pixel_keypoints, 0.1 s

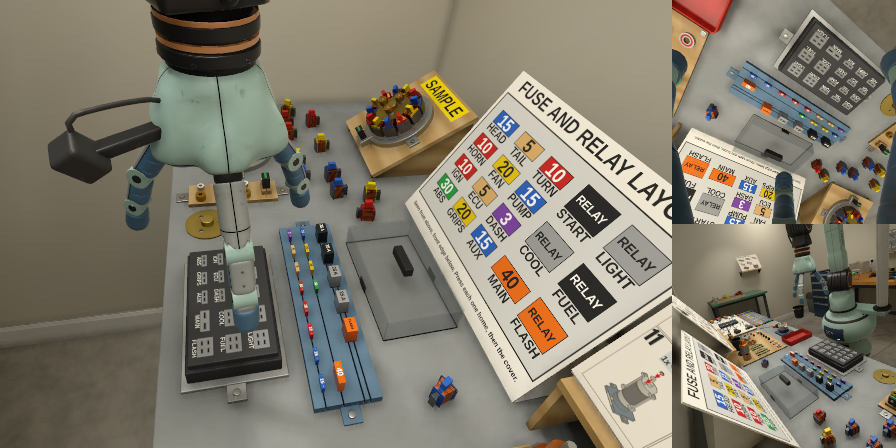R -88 10 363, -9 74 66, -31 -65 69, 142, tips 0 -82 147, 71 41 147, -71 41 147. Base. Camera 520, 9 -74 -66

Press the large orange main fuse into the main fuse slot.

R385324512407633512390437507t500505500i495497500m505497500
